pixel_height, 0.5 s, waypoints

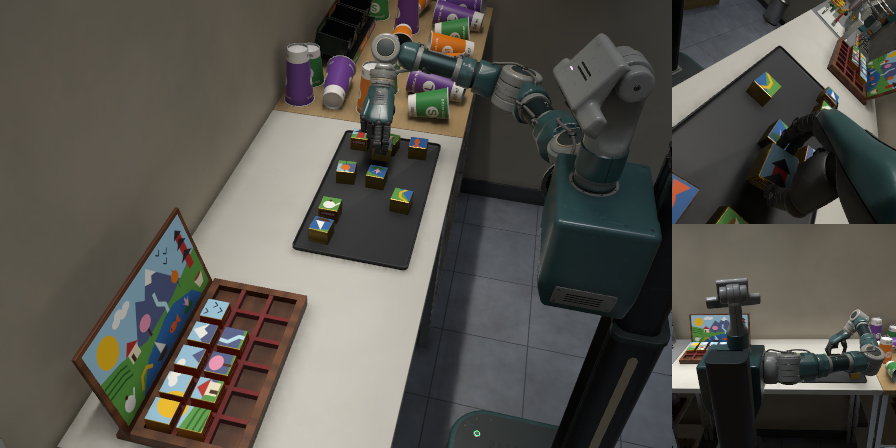R 117 953 1393, -1 100 0, -17 0 -99, 42, tips 15 18 124, 23 75 125, 7 75 125, -10 40 63, -21 39 57. Base. Camera 1032, 0 66 75, 100 0 0

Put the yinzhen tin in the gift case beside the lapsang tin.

R353152122498541503485t501510498i500493499m500493498r500500495l500501496 B500500500
